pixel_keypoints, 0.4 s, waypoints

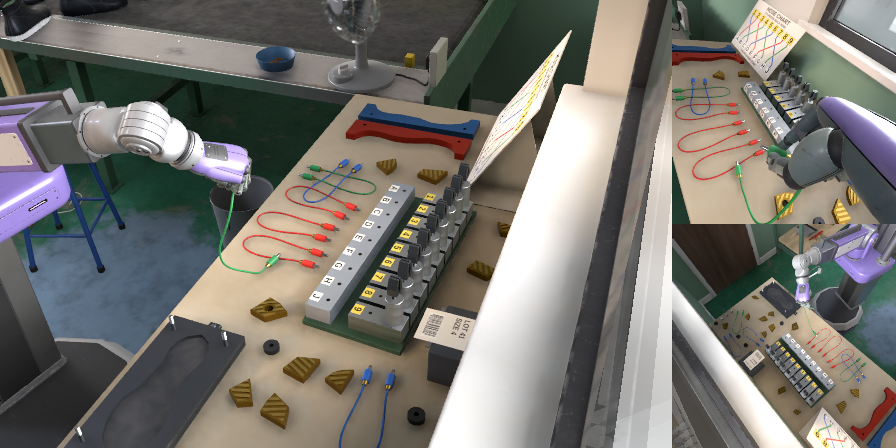R -185 -68 1269, 2 56 83, 98 -19 10, 0, tips 21 41 121, 16 63 122, 7 33 70, -8 29 64, -17 31 56. Base. Camera 962, -4 -79 -61

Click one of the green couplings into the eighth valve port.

R386435506397525478408520479t500519490i504478493m500500500r500500499l501500501 B500500500
